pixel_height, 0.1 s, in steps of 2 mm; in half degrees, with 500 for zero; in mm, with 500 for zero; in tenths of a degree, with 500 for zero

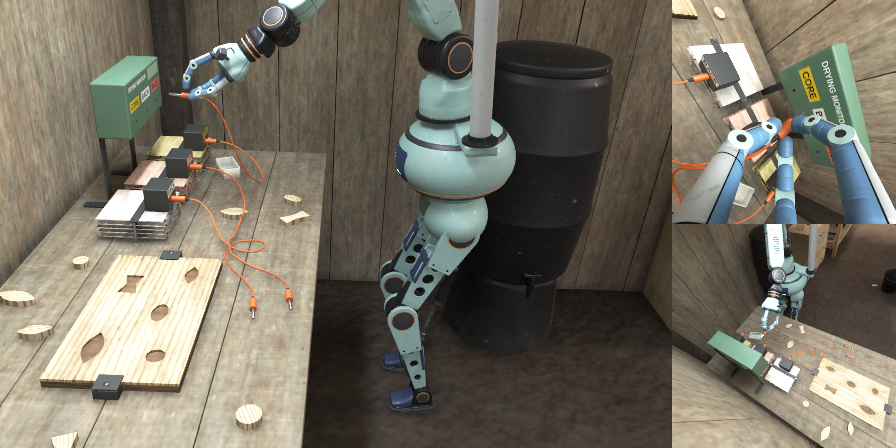R -317 420 1433, -79 59 -15, -45 -41 79, 15, tips 0 -12 151, 16 9 147, -13 10 149. Base. Camera 1529, 2 47 88, 100 -3 0

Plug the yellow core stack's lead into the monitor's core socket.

R182104539501508495485t500506498i500501500m503493497
